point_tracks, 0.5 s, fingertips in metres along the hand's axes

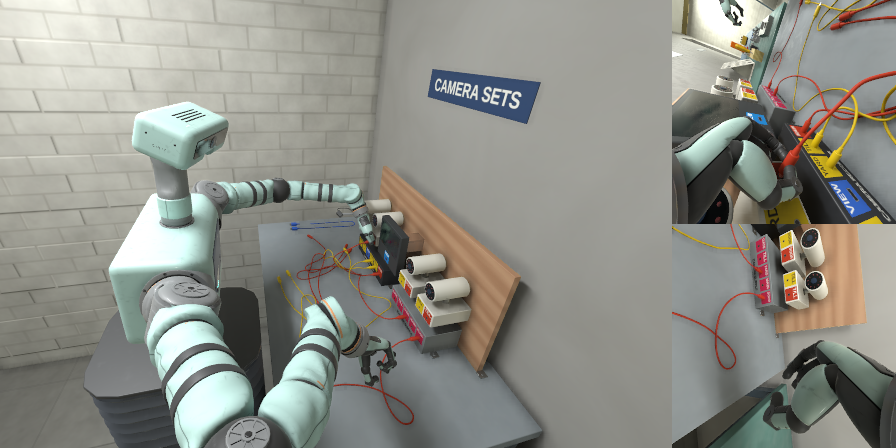R 97 319 646, 26 96 10, 77 -27 58, 11, tips 14 22 91, 15 56 92, 6 36 62. L 137 75 1234, 32 77 54, -27 -48 84, 3, tips 15 -26 91, 16 -45 93, 6 -38 52. Base. Camera 779, 5 -87 -48
0: (367.4, 323.6, 0.634)
1: (376.8, 381.7, 0.637)
2: (387.2, 373.1, 0.655)
3 thumb: (0.014, 0.022, 0.091)
4 index: (0.015, 0.056, 0.092)
5 middle: (0.006, 0.036, 0.062)
10: (361.2, 218.3, 1.169)
11: (368.7, 240.6, 1.244)
12: (370.8, 243.7, 1.224)
13 thumb: (0.015, -0.026, 0.091)
14 index: (0.016, -0.045, 0.093)
15 middle: (0.006, -0.038, 0.052)
base: (0.000, 0.000, 0.000)

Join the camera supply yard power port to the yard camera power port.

0: (367.4, 323.6, 0.634)
1: (376.8, 381.6, 0.637)
2: (387.2, 373.1, 0.656)
3 thumb: (0.014, 0.022, 0.090)
5 middle: (0.006, 0.037, 0.062)
10: (362.9, 217.7, 1.170)
11: (370.4, 240.1, 1.244)
12: (372.2, 242.8, 1.227)
13 thumb: (0.017, -0.043, 0.081)
14 index: (0.020, -0.027, 0.079)
